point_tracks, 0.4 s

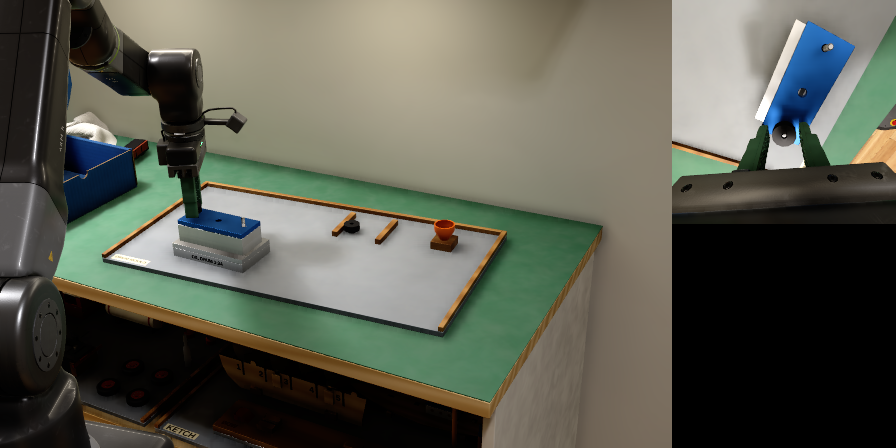R -235 -32 1503, 4 89 45, 0 45 -89, 34. Camera 720, -4 -89 -44
0: (184.1, 135.4, 1.449)
1: (194.6, 196.5, 1.527)
2: (190.1, 210.7, 1.479)

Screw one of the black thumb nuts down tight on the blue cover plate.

0: (184.0, 135.3, 1.449)
1: (180.6, 199.7, 1.518)
2: (203.8, 207.4, 1.487)
